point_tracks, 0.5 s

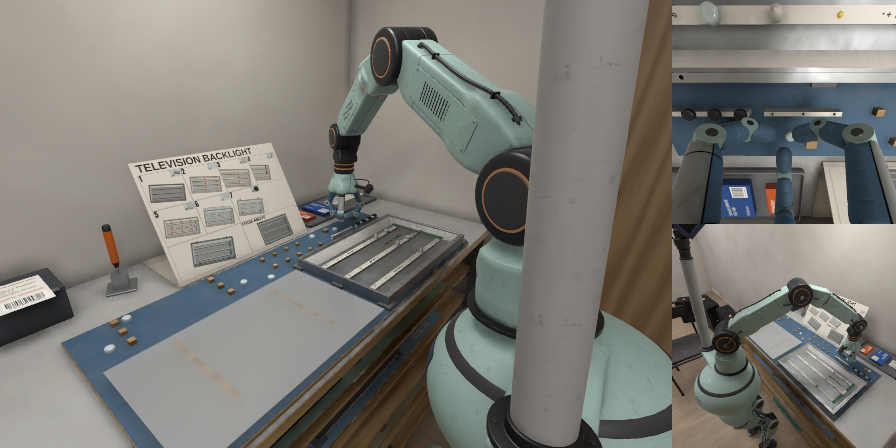R 23 -14 1080, -1 93 37, -93 13 -33, 21, tips 0 -19 133, 16 9 132, -16 9 133. Base. Camera 440, 1 -93 -37
0: (342.9, 180.7, 1.036)
1: (348.5, 217.7, 1.087)
2: (336.1, 219.3, 1.074)
3: (0.000, -0.019, 0.133)
4: (0.016, 0.009, 0.132)
5: (-0.016, 0.009, 0.133)
base: (0.000, 0.000, 0.000)

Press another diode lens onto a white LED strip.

0: (334.5, 185.8, 1.050)
1: (340.2, 222.0, 1.103)
2: (327.8, 223.7, 1.089)
3: (0.000, -0.018, 0.132)
5: (-0.016, 0.010, 0.133)
